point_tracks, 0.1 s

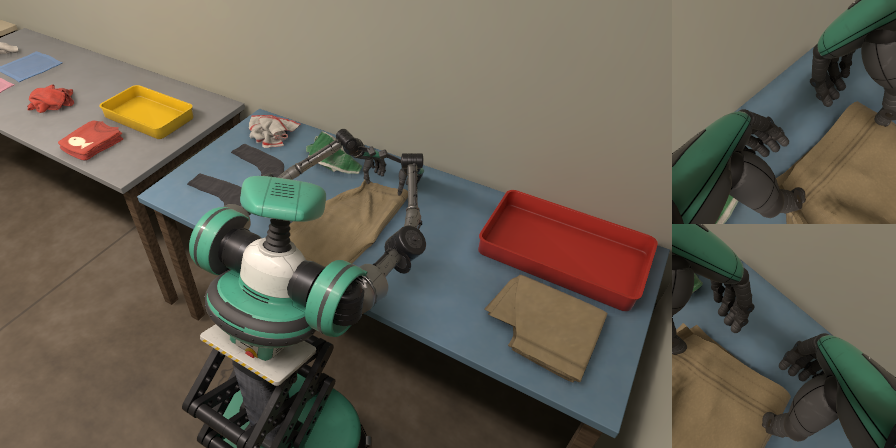R 243 -138 1955, -14 71 69, 35 -62 70, 56, tips 15 11 124, 21 82 126, 4 82 126, -13 82 121, -28 84 109. L 145 -177 2000, 12 81 57, -72 47 -51, 55, tips 15 -12 124, 21 -82 125, 4 -82 125, -13 -83 122, -27 -85 109. Base. Camera 1296, -3 -73 -68
0: (409.4, 159.3, 1.872)
1: (398.8, 191.2, 1.928)
2: (404.2, 179.4, 1.982)
3: (0.015, 0.011, 0.124)
4: (0.021, 0.082, 0.126)
5: (0.004, 0.082, 0.126)
6: (-0.013, 0.082, 0.121)
7: (-0.028, 0.084, 0.109)
10: (371.0, 147.0, 1.932)
11: (366.9, 179.9, 1.980)
12: (380.5, 171.5, 2.019)
13: (0.015, -0.012, 0.124)
14: (0.021, -0.082, 0.125)
15: (0.004, -0.082, 0.125)
16: (-0.013, -0.083, 0.122)
17: (-0.027, -0.085, 0.109)
base: (0.000, 0.000, 0.000)

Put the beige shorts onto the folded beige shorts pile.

0: (408.7, 162.6, 1.881)
1: (398.1, 194.3, 1.937)
2: (403.5, 182.5, 1.991)
3: (0.015, 0.012, 0.124)
6: (-0.013, 0.082, 0.122)
10: (371.0, 150.3, 1.941)
11: (366.9, 183.0, 1.989)
12: (380.5, 174.6, 2.028)
15: (0.004, -0.081, 0.125)
16: (-0.013, -0.082, 0.122)
17: (-0.028, -0.085, 0.109)
